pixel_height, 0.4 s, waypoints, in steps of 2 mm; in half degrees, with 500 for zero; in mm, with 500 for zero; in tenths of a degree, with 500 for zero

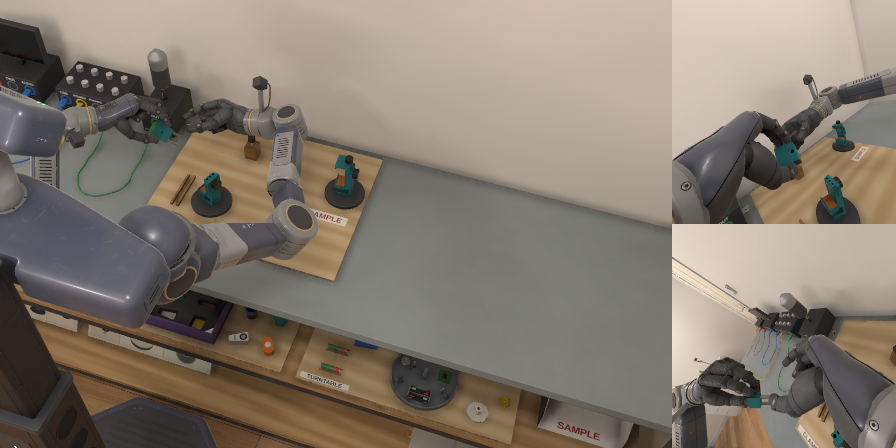R -291 1208 1260, -94 15 -29, -25 26 93, 30, tips 14 15 124, 15 78 125, 7 43 74, -10 40 66, -21 39 60. L -355 1195 1218, 71 70 7, -55 62 -55, 30, tips 16 -24 124, 23 -69 125, 6 -70 125, -11 -42 56, -22 -41 51. Base. Camera 2255, 2 78 63, 100 -3 0

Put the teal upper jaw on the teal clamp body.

R235121517493536471501t500500500m500500500r500500500l500500500 L185135522473485542485t500483496i499507499m500509497r500500500l500500500 B500500500
